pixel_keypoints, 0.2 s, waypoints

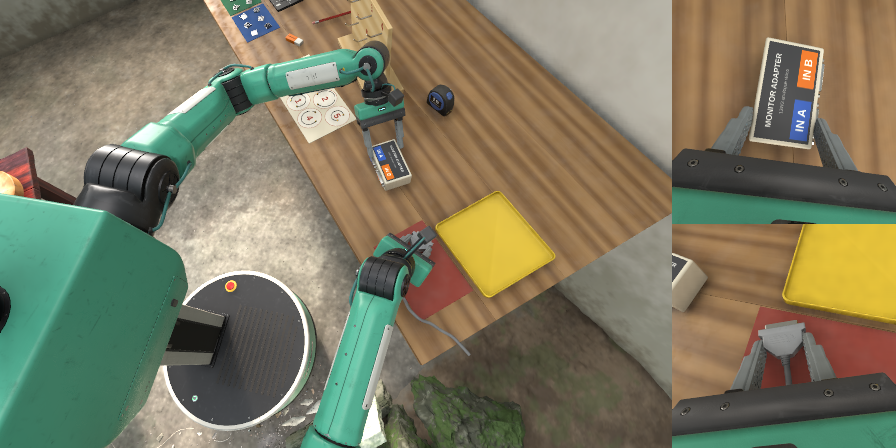R 184 50 747, 49 -23 84, 78 55 -30, 42. L 127 -198 847, 23 79 57, -95 30 -3, 69. Camera 765, -10 -38 -92

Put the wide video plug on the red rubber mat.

R562560522570524517589544521 L542314501534390501563377501
